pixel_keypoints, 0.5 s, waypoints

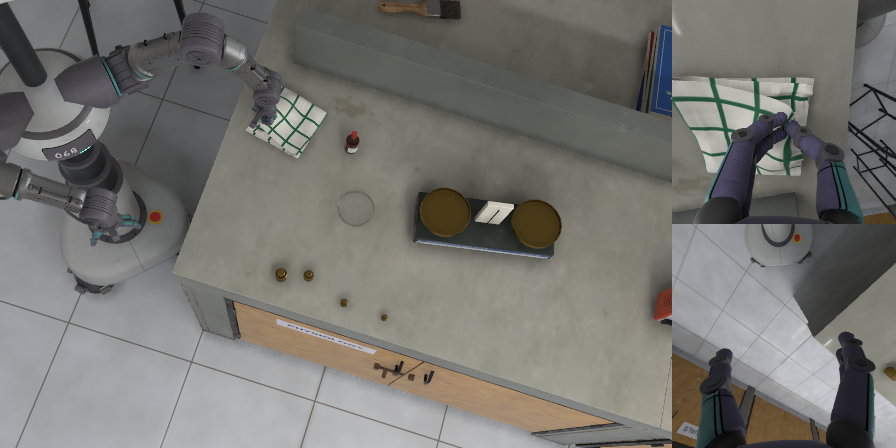R -470 19 1627, -9 30 95, 88 -43 22, 83, tips 0 -50 96, 8 49 97, -8 49 97. L -175 -259 1868, -13 26 96, -83 -55 4, 0, tips 0 7 97, 8 -3 97, -8 -2 97. Camera 2622, 9 -30 -95

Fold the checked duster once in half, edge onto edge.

R266498500268514510301499496t500516500i500482500m500482500 L432287470424323469430330468t500492496i500505497m500506497
